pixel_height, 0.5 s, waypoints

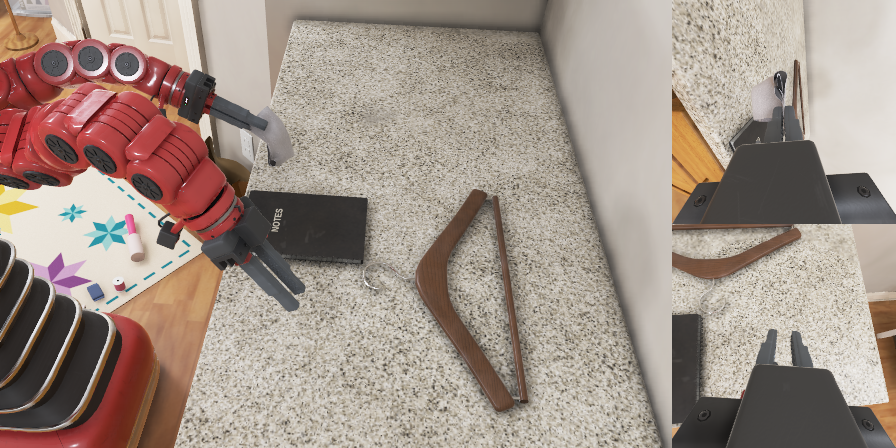R -48 632 509, 57 81 -14, -25 1 -97, 17. L -125 648 894, 91 37 -19, 36 -93 -9, 2. Camera 757, 1 70 71, 100 -1 0

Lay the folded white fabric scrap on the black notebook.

R291293125 L299187106504514516498
